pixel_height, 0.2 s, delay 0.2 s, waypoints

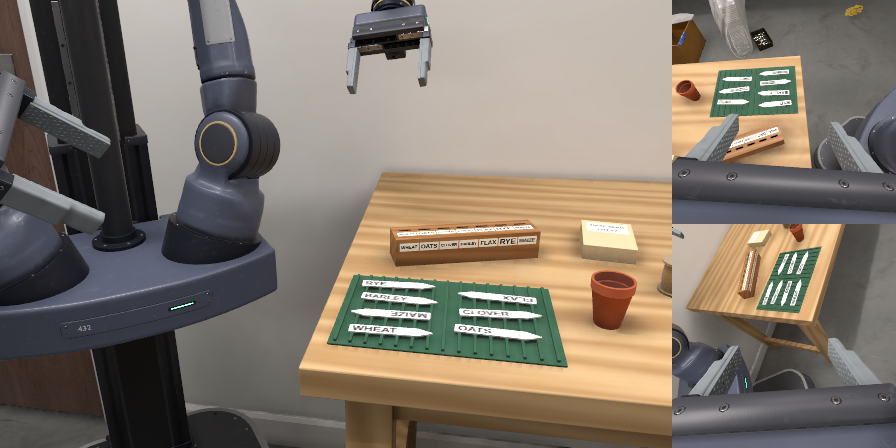R -219 151 496, 68 61 42, 21 38 -90, 93. L 72 133 899, -12 68 -73, -95 13 28, 96. Camera 394, -1 37 93, 100 2 0

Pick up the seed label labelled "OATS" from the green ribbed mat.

R133189227477477495438 L385083256497498499435
